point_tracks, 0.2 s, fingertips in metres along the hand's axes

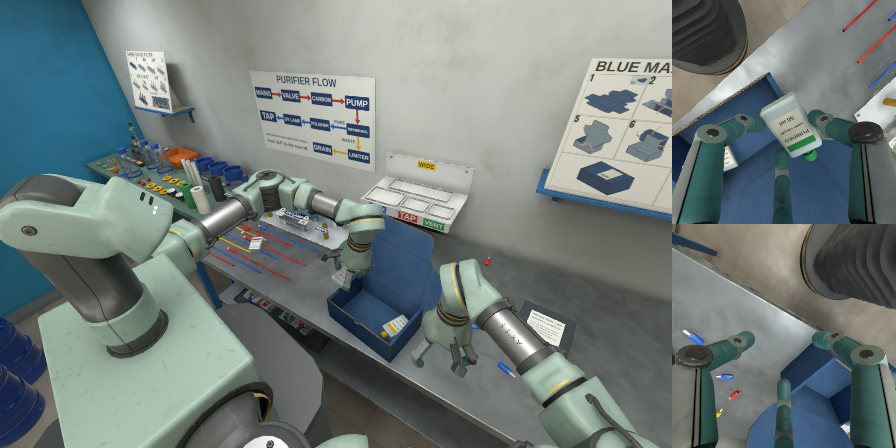R 223 285 671, 2 77 64, -83 -35 44, 74, tips 0 -46 147, 39 22 147, -39 22 147. L 36 147 862, -14 66 74, -70 -59 40, 51, tips 0 39 147, 25 -18 145, -25 -18 145. Base. Camera 784, -8 -80 -59
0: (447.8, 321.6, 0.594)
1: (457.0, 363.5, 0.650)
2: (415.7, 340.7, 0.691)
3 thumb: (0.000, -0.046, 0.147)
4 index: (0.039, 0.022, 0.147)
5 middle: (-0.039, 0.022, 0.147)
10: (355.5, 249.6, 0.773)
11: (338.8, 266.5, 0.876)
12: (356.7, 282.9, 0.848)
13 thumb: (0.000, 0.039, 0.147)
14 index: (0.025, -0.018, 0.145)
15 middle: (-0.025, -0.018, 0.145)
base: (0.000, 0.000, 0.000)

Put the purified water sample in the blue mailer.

0: (448.2, 321.9, 0.593)
1: (457.3, 363.8, 0.650)
2: (415.9, 340.9, 0.691)
3 thumb: (0.000, -0.045, 0.147)
4 index: (0.038, 0.022, 0.146)
5 middle: (-0.039, 0.023, 0.147)
10: (362.0, 254.2, 0.757)
11: (345.8, 272.1, 0.857)
12: (360.2, 285.6, 0.836)
13 thumb: (0.000, 0.025, 0.144)
14 index: (0.020, -0.007, 0.142)
15 middle: (-0.021, -0.008, 0.143)
